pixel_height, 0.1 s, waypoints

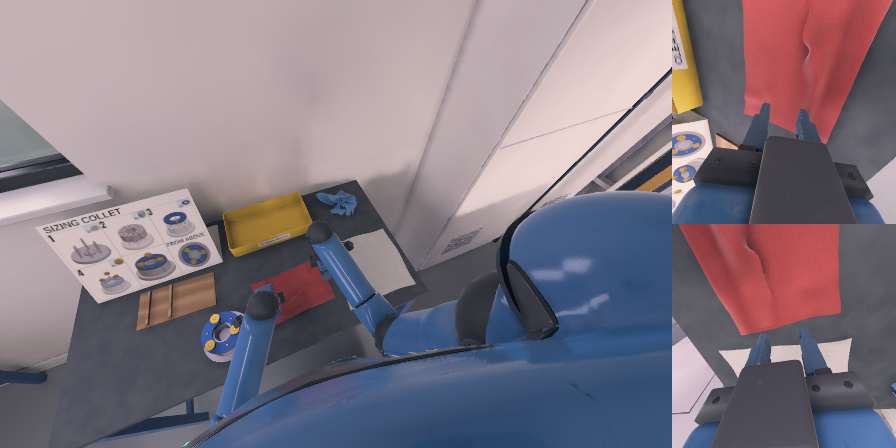R -42 791 365, 2 100 -4, -39 4 92, 43. L -211 794 262, -15 92 37, 36 40 -84, 39. Base. Camera 848, 0 81 58, 100 0 0

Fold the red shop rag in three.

R320266057498502499498 L265296055494498497504 B500500500
